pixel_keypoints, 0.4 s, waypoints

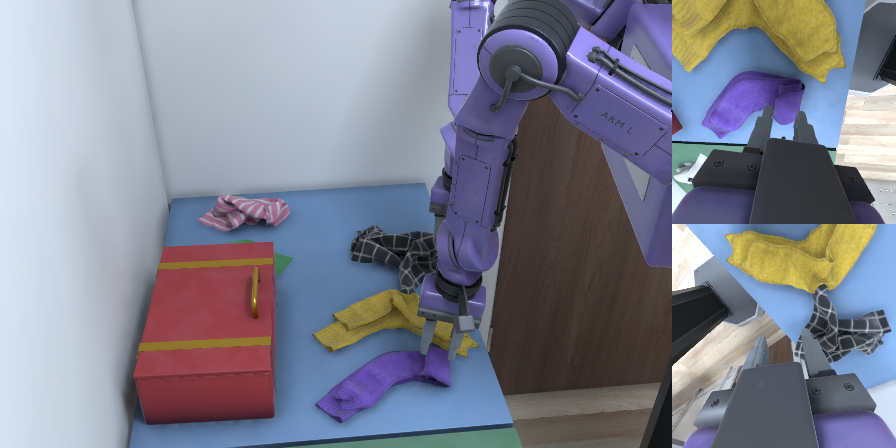R 214 37 1293, 2 82 57, -92 -21 33, 48. L 165 196 1163, -12 81 58, 98 20 -8, 33. Base. Camera 890, -2 -82 -57

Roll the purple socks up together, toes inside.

R624444499637536499600524500 L629602496623690499592677497 B500500500
